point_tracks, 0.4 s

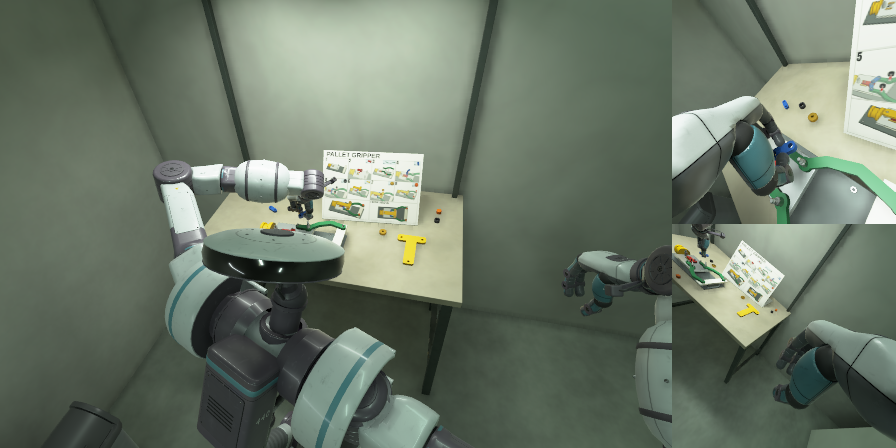R 540 165 802, 5 74 67, -1 -67 74, 28, tips 22 33 153, 34 82 155, 9 82 154. L -134 -33 1471, 7 74 67, 72 43 -55, 4, tips 24 -40 133, 27 -73 135, 9 -55 79. Base. Camera 1075, -6 -74 -67
0: (604.5, 261.3, 0.722)
1: (585.9, 307.0, 0.784)
2: (574.8, 288.9, 0.820)
3: (0.022, 0.033, 0.153)
4: (0.034, 0.082, 0.155)
5: (0.009, 0.082, 0.154)
10: (297.8, 191.2, 1.390)
11: (303.8, 216.1, 1.465)
12: (299.9, 213.6, 1.478)
13: (0.024, -0.040, 0.133)
14: (0.027, -0.073, 0.135)
15: (0.009, -0.055, 0.079)
base: (0.000, 0.000, 0.000)

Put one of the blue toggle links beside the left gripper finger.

0: (604.4, 261.4, 0.722)
1: (586.0, 307.2, 0.785)
2: (574.8, 288.9, 0.821)
10: (288.6, 199.8, 1.416)
11: (294.6, 223.5, 1.492)
12: (290.9, 221.6, 1.502)
13: (0.025, -0.043, 0.132)
14: (0.028, -0.070, 0.134)
15: (0.009, -0.055, 0.080)
